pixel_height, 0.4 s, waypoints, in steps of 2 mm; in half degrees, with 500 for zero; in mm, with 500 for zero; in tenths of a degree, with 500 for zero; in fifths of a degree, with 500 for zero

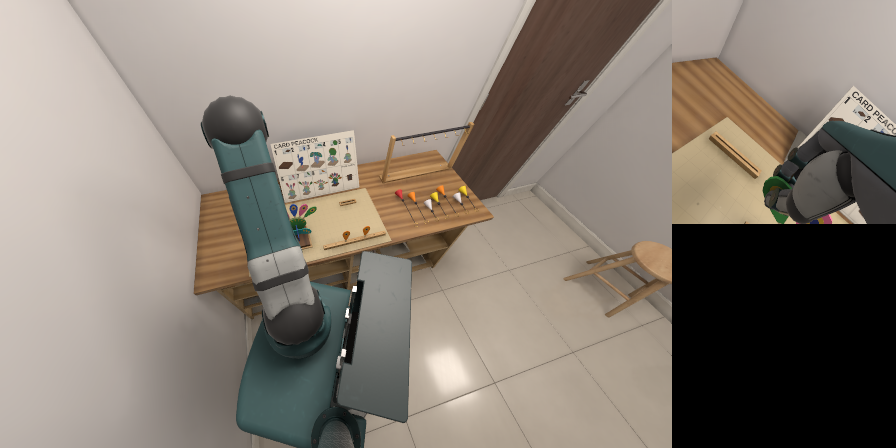R -269 751 583, -5 100 1, -29 -3 96, 0, tips 15 39 124, 22 51 125, 3 52 125. Base. Head -78 54. Camera 1718, 0 81 58, 100 0 0

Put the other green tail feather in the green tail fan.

R271214481500498499500t501512496i499492497m501495497 B500500500 E503500
